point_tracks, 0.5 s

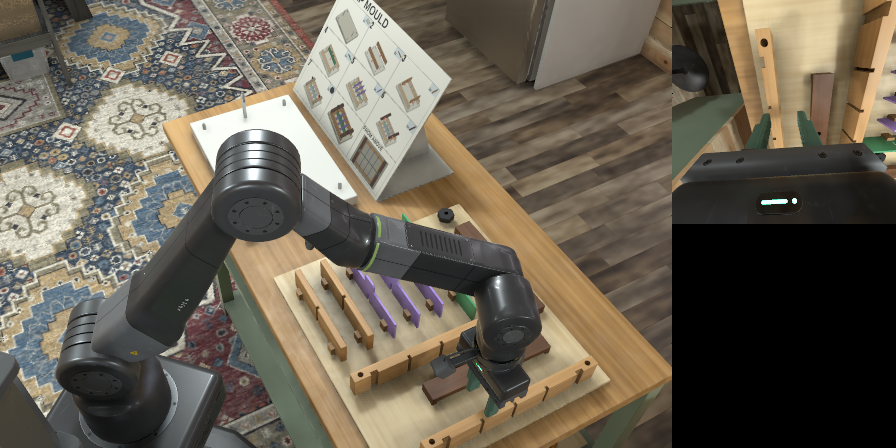R 226 265 1099, 1 66 75, -45 -67 59, 38. Base. Camera 1084, -1 -67 -75
0: (494.1, 354.3, 1.010)
1: (492.6, 410.7, 1.082)
2: (471.1, 380.4, 1.116)
base: (0.000, 0.000, 0.000)

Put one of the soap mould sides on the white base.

0: (525.5, 351.3, 1.020)
1: (521.8, 407.4, 1.093)
2: (499.6, 377.5, 1.127)
